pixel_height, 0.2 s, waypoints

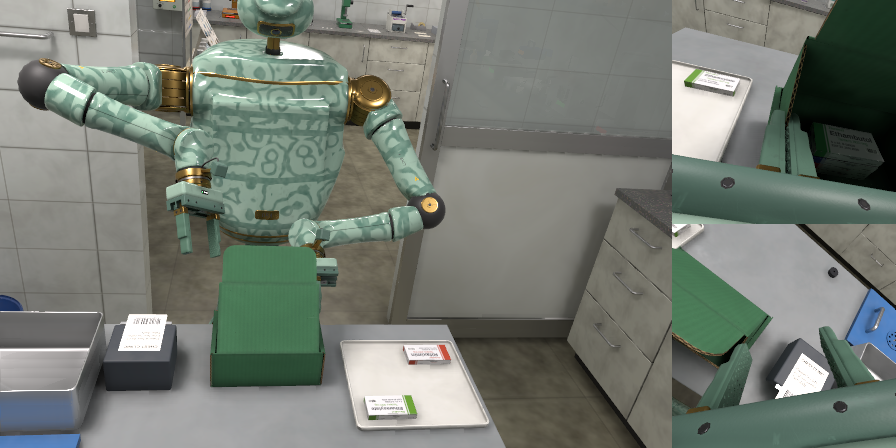R -198 568 947, 23 72 -65, -55 -46 -70, 67. L 28 707 989, 13 27 -95, -99 0 -13, 2. Base. Camera 822, 5 46 89, 99 -10 0

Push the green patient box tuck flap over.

R214246261503487515500 L314306113501500500498 B500500500
